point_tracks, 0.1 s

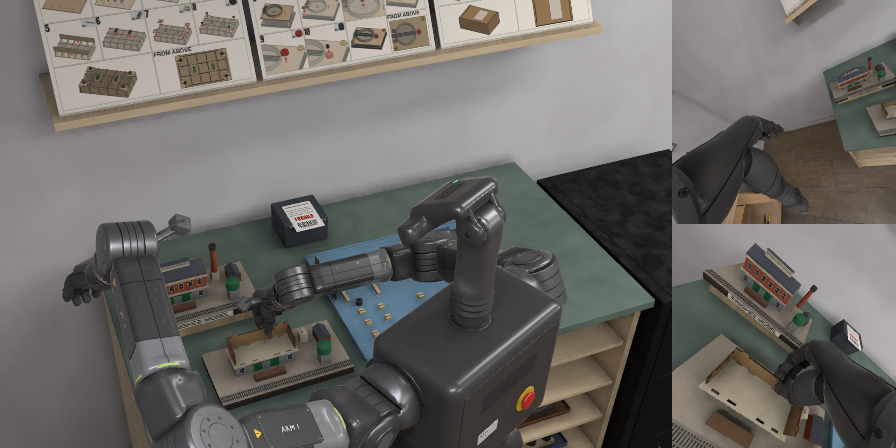R -152 228 1963, -4 81 59, -46 -54 71, 0, tips 15 41 125, 23 55 125, 6 53 125, -9 41 57, -20 39 54. L -347 135 1397, -1 80 60, 71 43 -56, 96, tips 15 12 123, 21 -106 124, 4 -106 125, -13 -107 122, -28 -104 102. Base. Camera 1454, 1 -80 -60
0: (265.2, 285.3, 1.893)
1: (267.3, 330.3, 1.956)
2: (263.6, 324.6, 1.970)
3: (0.015, 0.041, 0.125)
4: (0.023, 0.055, 0.125)
5: (0.006, 0.053, 0.125)
6: (-0.009, 0.041, 0.057)
7: (-0.020, 0.039, 0.054)
10: (100.5, 249.5, 1.325)
11: (133.7, 328.2, 1.365)
12: (91.4, 292.1, 1.430)
13: (0.015, 0.012, 0.123)
14: (0.021, -0.106, 0.124)
15: (0.004, -0.106, 0.125)
16: (-0.013, -0.107, 0.122)
17: (-0.028, -0.104, 0.102)
base: (0.000, 0.000, 0.000)

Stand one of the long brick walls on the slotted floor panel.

0: (265.5, 285.8, 1.895)
1: (267.6, 330.8, 1.958)
2: (263.9, 325.1, 1.972)
3: (0.017, 0.055, 0.119)
4: (0.022, 0.049, 0.123)
5: (0.006, 0.047, 0.123)
6: (-0.009, 0.041, 0.058)
10: (100.6, 249.5, 1.325)
11: (133.6, 328.2, 1.365)
12: (91.4, 292.0, 1.430)
